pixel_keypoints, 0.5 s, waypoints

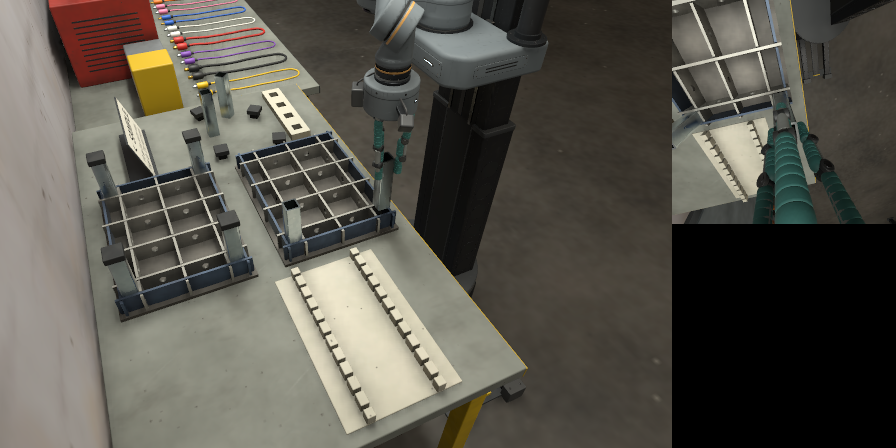R 101 -117 1008, 1 71 70, 57 -58 58, 35. Base. Camera 783, 0 -72 -70

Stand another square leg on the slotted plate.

R551342504545422514550414494
